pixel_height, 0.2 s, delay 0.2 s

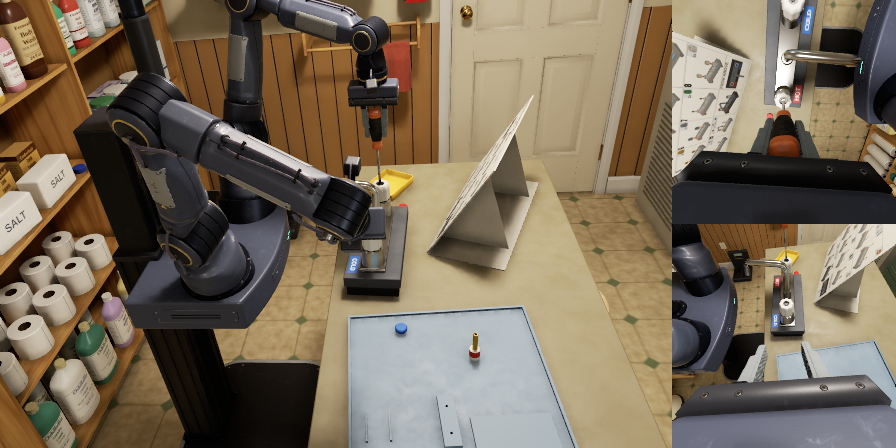R -19 583 811, 6 71 70, 100 0 -9, 48. L 39 570 1199, 0 100 0, -99 0 15, 29. Base. Camera 867, -6 57 82, 100 10 0

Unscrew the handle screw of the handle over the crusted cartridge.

R356233284 L375130297500610500471 B500500500
